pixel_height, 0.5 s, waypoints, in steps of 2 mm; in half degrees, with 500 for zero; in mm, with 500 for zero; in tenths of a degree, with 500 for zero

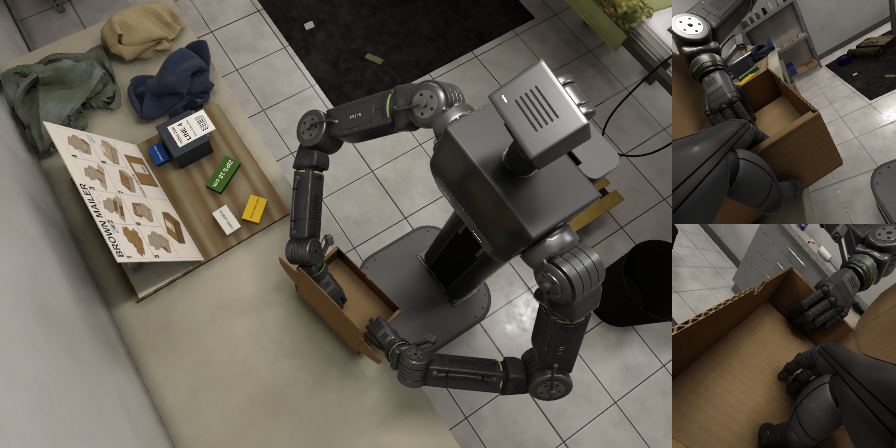R 35 1354 306, 0 100 0, 66 0 -75, 44, tips 13 13 104, 20 73 106, 3 66 105, -11 66 102, -24 68 91. L 170 1347 216, 7 97 22, 70 10 -70, 5, tips 15 -30 104, 18 -47 104, 4 -48 104, -10 -47 102, -24 -48 92. Base. Camera 2189, 3 94 35, 100 -3 0

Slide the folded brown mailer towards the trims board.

R300283416501513501498t500500500i497496499m501500500r500500500l500500500 L345321421500513500495t501481493i499507497m500502499r500502499l500502499 B500500500
